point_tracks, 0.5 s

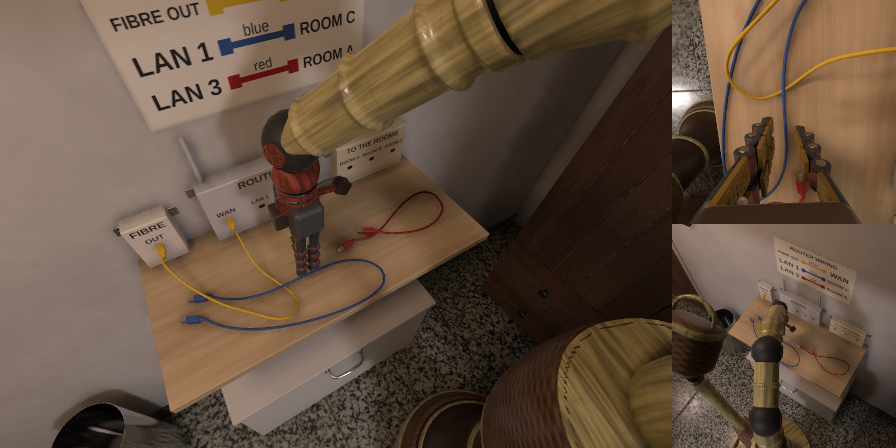R -66 68 644, -3 64 76, -49 -67 55, 25. Camera 624, -1 -62 -78
0: (298.5, 217.4, 0.552)
1: (307.1, 265.4, 0.631)
2: (297.1, 248.8, 0.656)

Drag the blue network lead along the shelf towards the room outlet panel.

0: (299.8, 230.4, 0.582)
1: (307.8, 274.8, 0.661)
2: (298.2, 258.5, 0.686)
